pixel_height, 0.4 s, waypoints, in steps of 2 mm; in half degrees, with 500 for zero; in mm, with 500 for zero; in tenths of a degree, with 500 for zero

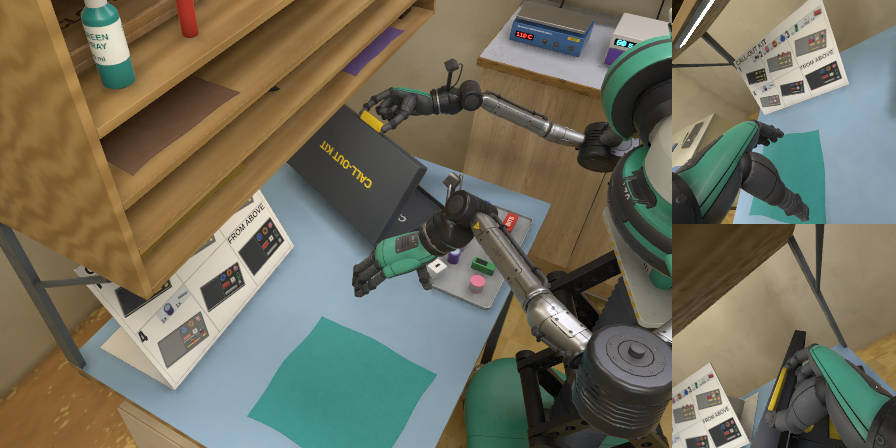R 89 810 1139, -77 32 -55, -58 0 82, 43, tips 15 8 124, 15 86 126, 6 44 63, -10 42 56, -22 42 51. L 101 825 670, 0 100 0, 100 0 -8, 96, tips 15 12 123, 21 -106 124, 4 -106 125, -13 -107 122, -28 -104 102. Base. Camera 1846, 0 71 70, 100 0 0

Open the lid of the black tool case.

R345121530504500495486t502536494i503467495m500500500r500499500l501499501 L392282510500500500500 B500500500
